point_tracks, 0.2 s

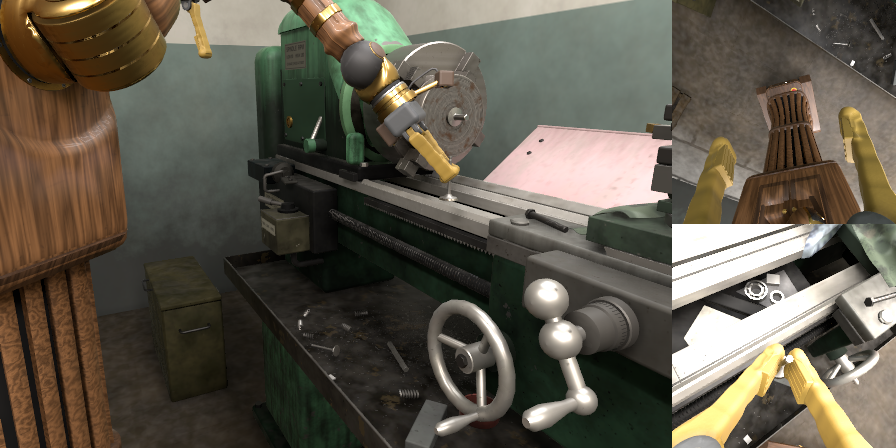R 173 -82 769, 62 78 2, -30 26 -92, 3. L -297 -324 935, 0 96 27, 95 8 -30, 100. Camera 538, -1 -96 -27
0: (398.4, 109.5, 0.767)
1: (447.2, 169.0, 0.779)
2: (445.8, 171.4, 0.758)
10: (171.7, -18.3, 0.902)
11: (205.1, 50.5, 0.916)
12: (150.8, 51.9, 0.953)

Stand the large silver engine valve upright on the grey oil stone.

0: (380.9, 109.7, 0.755)
1: (430.3, 170.6, 0.765)
2: (428.6, 172.7, 0.747)
10: (171.7, -18.3, 0.902)
11: (205.3, 50.5, 0.917)
12: (151.0, 52.0, 0.953)
